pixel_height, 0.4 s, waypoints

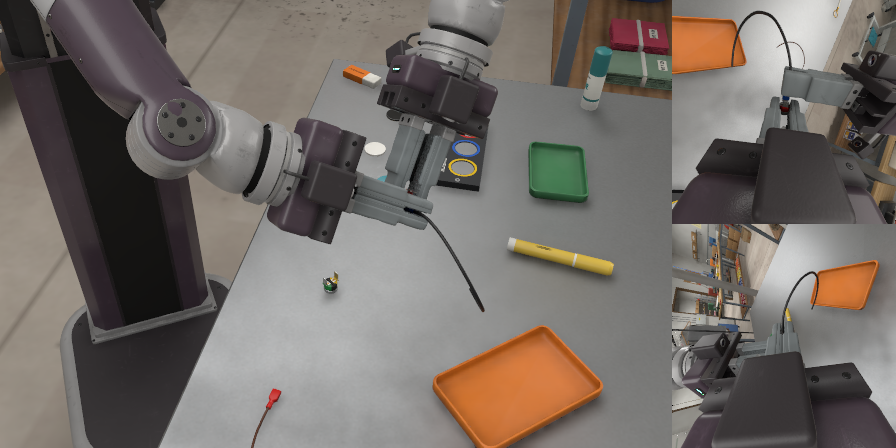R 69 454 504, 89 44 8, -32 75 -59, 4. L 65 466 541, -32 76 -57, -90 -43 -6, 14. Camera 646, 0 68 73, 100 0 0

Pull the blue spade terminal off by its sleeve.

R416212199499501499496 L400193177502501500486
